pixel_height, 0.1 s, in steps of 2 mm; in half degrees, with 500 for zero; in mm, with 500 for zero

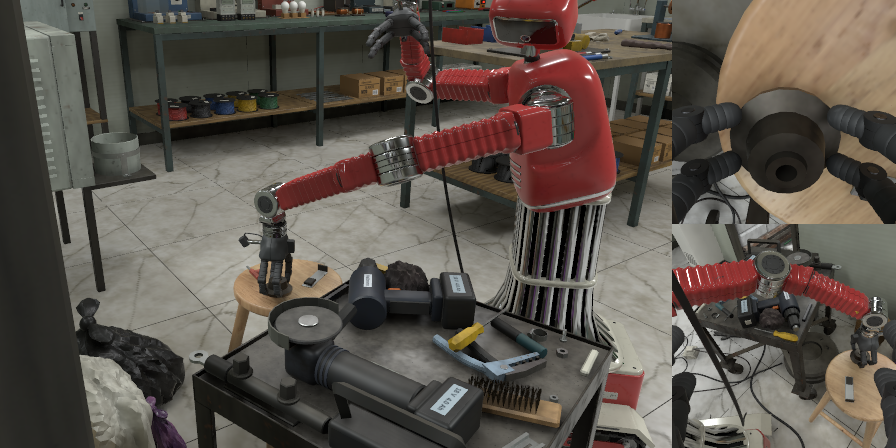R 166 195 1690, -15 45 -88, -97 12 23, 126, tips 18 -74 147, 18 74 147, -18 74 147, -18 -74 147. L -141 757 1405, 0 100 0, 17 0 98, 52, tips 19 34 137, 18 -34 138, -18 -37 138, -18 38 138. Camera 1236, 1 38 92, 100 -1 0

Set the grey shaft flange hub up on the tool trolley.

R397045521 L275284243500500500485t500476488i500536484m500538483r500460483
